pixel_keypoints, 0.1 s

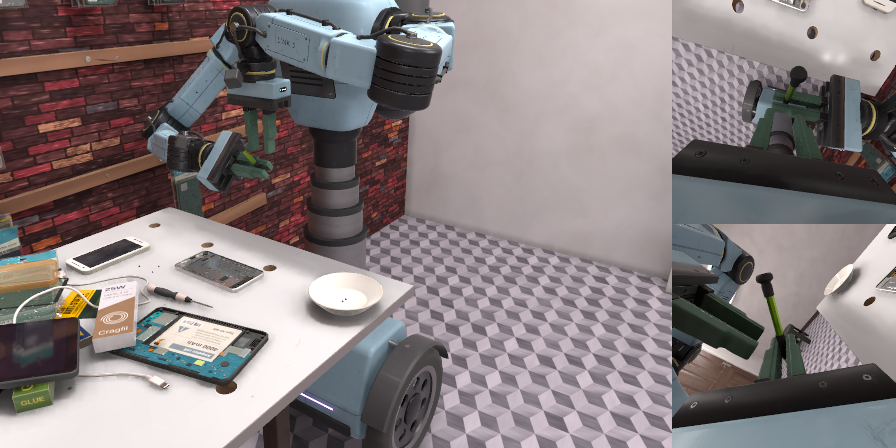R -136 -102 1022, 84 20 -50, -40 86 -31, 8. L -138 -146 1017, 0 92 40, -84 -22 50, 28. Camera 427, 0 -92 -39

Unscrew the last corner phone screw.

R380403500428410495425425505 L428281515
